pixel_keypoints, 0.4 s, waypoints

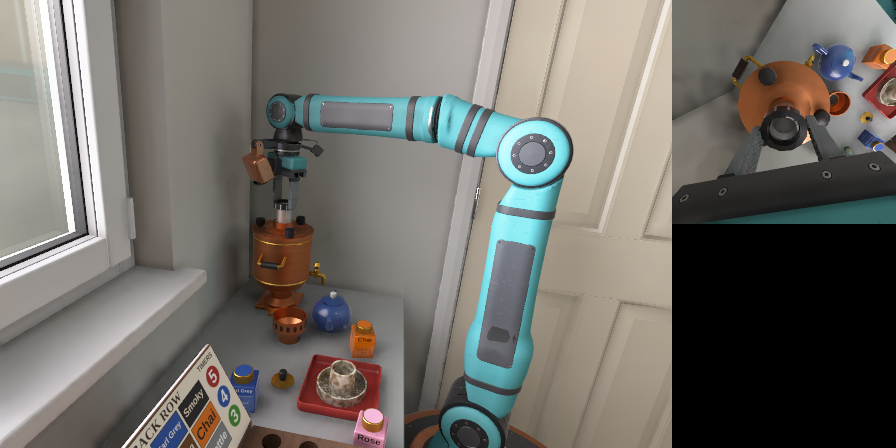R -132 -58 1028, -8 95 30, 65 28 -70, 56. Camera 558, 8 -95 -30

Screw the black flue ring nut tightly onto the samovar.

R450403503441467500456475507
